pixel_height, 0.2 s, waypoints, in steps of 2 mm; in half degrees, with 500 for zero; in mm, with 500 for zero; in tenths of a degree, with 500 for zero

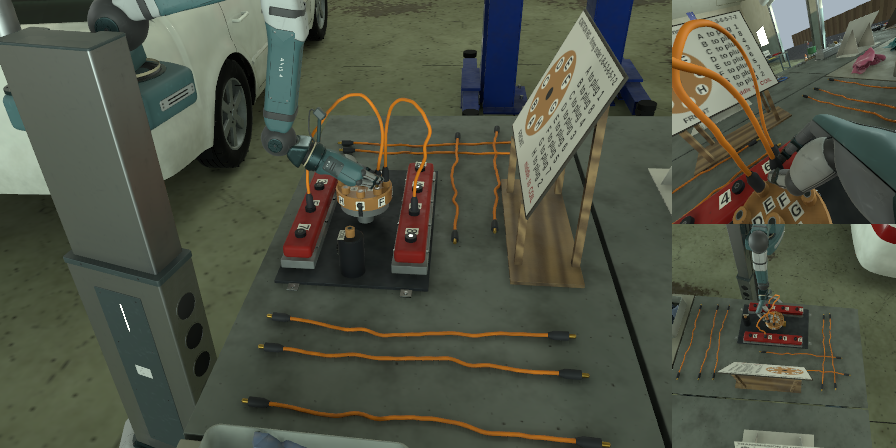R 42 661 1195, 67 54 50, 52 14 -85, 3, tips 15 33 124, 16 57 125, 6 45 62. Base. Camera 1660, -4 55 84, 100 7 0

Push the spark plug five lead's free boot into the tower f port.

R375178497500500501497t501533485i506468483m500500500 B500500500
